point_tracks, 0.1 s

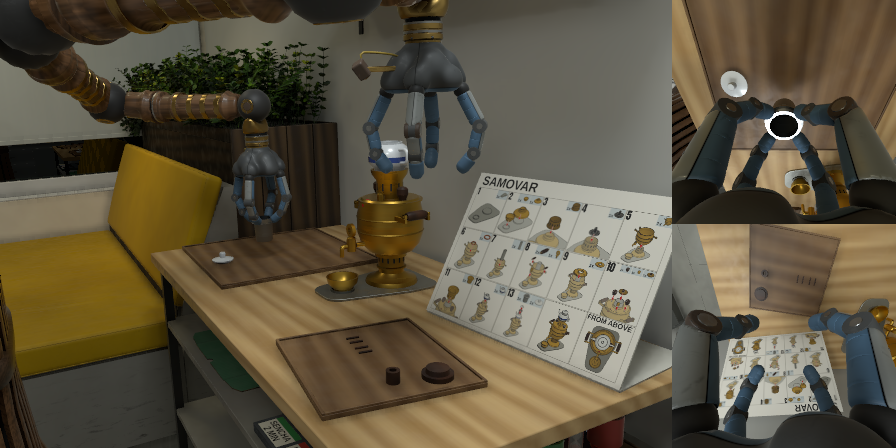R 138 -97 977, 4 98 22, 31 -22 93, 100, tips 0 -60 179, 60 0 179, 0 60 179, -60 0 179. L -190 -21 1618, 5 97 22, 31 -23 92, 46, tips 0 33 178, 33 0 178, 0 -33 178, -33 0 178. Base. Camera 451, -4 -98 -22
0: (422.4, 82.5, 0.951)
1: (415.9, 166.0, 0.922)
2: (429.4, 156.3, 1.033)
3: (0.000, -0.060, 0.179)
4: (0.060, 0.000, 0.179)
5: (0.000, 0.060, 0.179)
6: (-0.060, 0.000, 0.179)
10: (258.2, 169.1, 1.591)
11: (267.0, 212.3, 1.648)
12: (256.2, 217.8, 1.587)
13: (0.000, 0.033, 0.178)
14: (0.033, 0.000, 0.178)
15: (0.000, -0.033, 0.178)
16: (-0.033, 0.000, 0.178)
base: (0.000, 0.000, 0.000)

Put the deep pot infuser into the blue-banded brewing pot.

0: (422.7, 82.7, 0.951)
1: (416.1, 166.2, 0.922)
2: (429.7, 156.4, 1.033)
10: (267.2, 156.9, 1.561)
11: (275.6, 201.6, 1.612)
12: (267.6, 205.8, 1.565)
13: (0.000, 0.027, 0.175)
14: (0.024, 0.001, 0.174)
15: (0.000, -0.023, 0.174)
16: (-0.024, 0.001, 0.174)
